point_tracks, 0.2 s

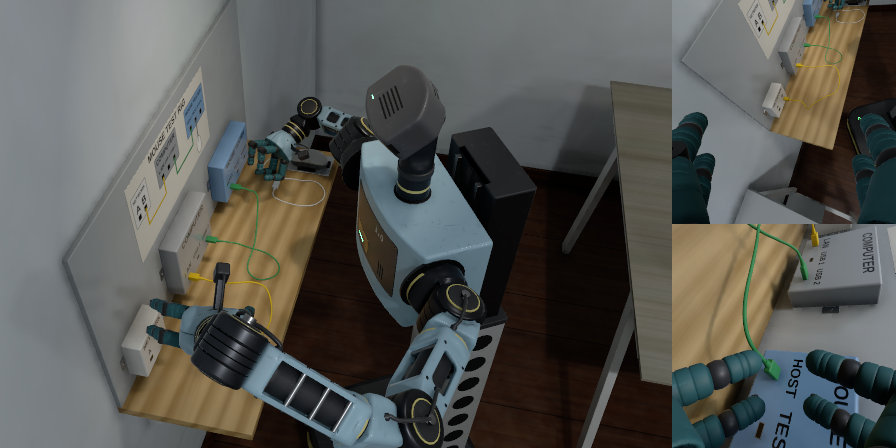R -207 -126 1825, -65 74 -19, -33 -50 -80, 27, tips 19 -21 109, 19 21 109, -19 21 109, -19 -21 109. L -189 138 1015, -32 -2 95, 94 12 32, 112, tips 19 66 131, 19 -66 131, -19 -66 131, -19 66 131. Base. Camera 1338, 3 -70 -72
0: (284.9, 140.0, 1.848)
1: (257.5, 178.7, 1.843)
2: (249.8, 168.5, 1.806)
3: (0.019, -0.021, 0.109)
4: (0.019, 0.021, 0.109)
5: (-0.019, 0.021, 0.109)
6: (-0.019, -0.021, 0.109)
10: (214.8, 334.4, 0.901)
11: (247.1, 323.6, 1.035)
12: (154.0, 316.7, 0.994)
13: (0.019, 0.066, 0.131)
14: (0.019, -0.066, 0.131)
15: (-0.019, -0.066, 0.131)
16: (-0.019, 0.066, 0.131)
base: (0.000, 0.000, 0.000)

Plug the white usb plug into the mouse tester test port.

0: (290.8, 139.8, 1.837)
1: (263.1, 178.0, 1.854)
2: (253.0, 168.5, 1.818)
3: (0.019, -0.022, 0.109)
10: (214.7, 334.4, 0.901)
11: (246.9, 323.5, 1.036)
12: (153.8, 316.6, 0.994)
